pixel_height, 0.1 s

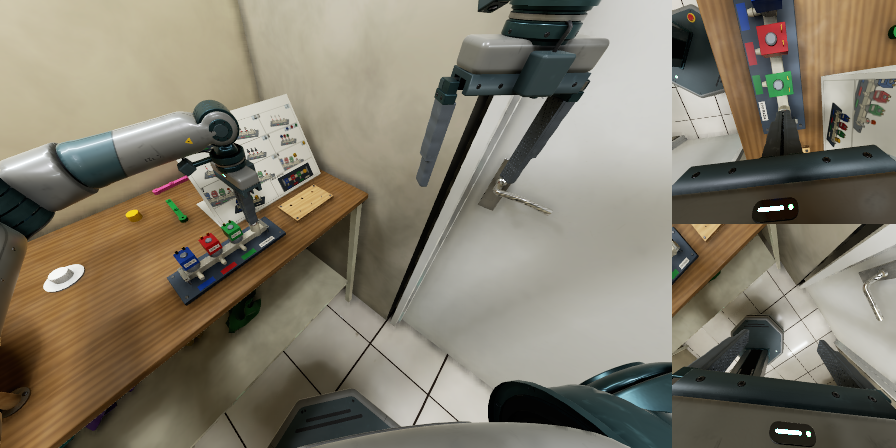R 204 197 298, 0 100 0, 100 0 6, 128. L -235 437 446, 0 100 0, -75 0 66, 2. Base. Camera 512, 0 72 70, 100 0 0

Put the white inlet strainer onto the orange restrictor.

R466174315500500500500 L251219069500500500498 B500500500
